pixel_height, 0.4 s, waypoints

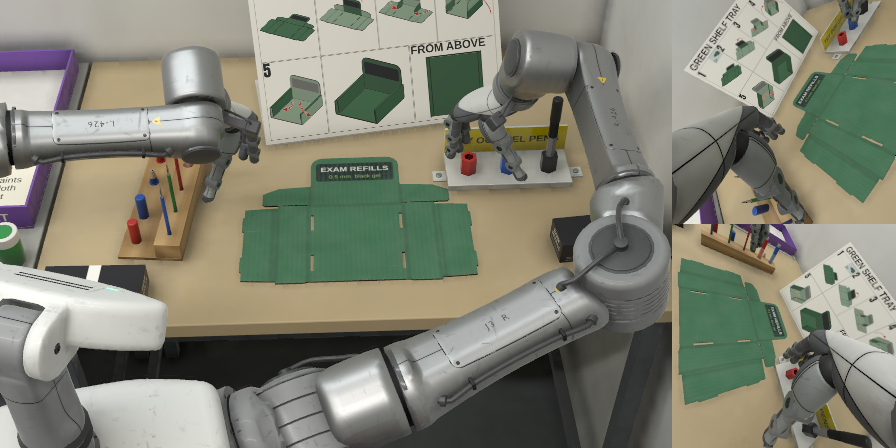R 191 988 1133, 18 98 -5, -67 16 73, 104, tips 9 -10 133, 25 112 135, 7 113 135, -11 113 131. L -183 978 1108, -15 98 -11, -35 -16 -92, 104, tips 9 10 133, 25 -112 135, 6 -113 135, -11 -113 131. Base. Camera 1107, -2 70 71, 100 3 0

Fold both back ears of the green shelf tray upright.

R480180096500501500500t500500500i500500500m500500500r500500500 L241189102500500500500 B500500500
